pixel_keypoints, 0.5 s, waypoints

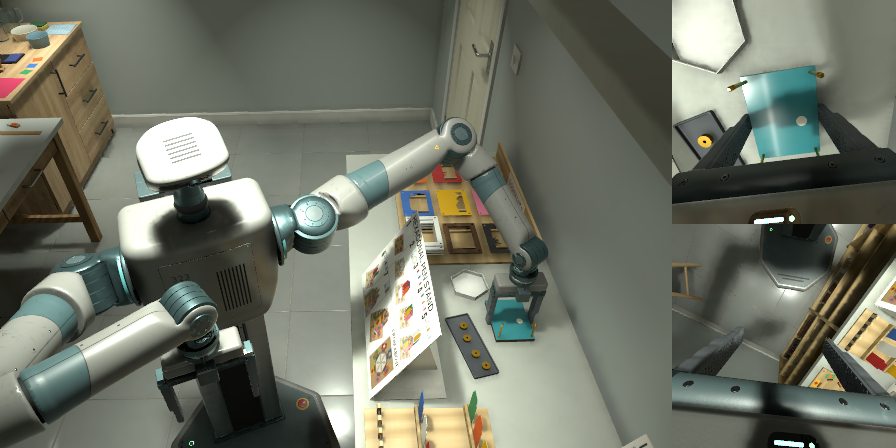R -217 323 983, 2 74 67, 93 -25 25, 128. L 487 265 1506, 3 74 67, 100 -3 0, 105. Base. Camera 1227, -3 -75 -67

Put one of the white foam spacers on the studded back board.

R370705500341782500421741500 L681588490697630490648632490 B500500499
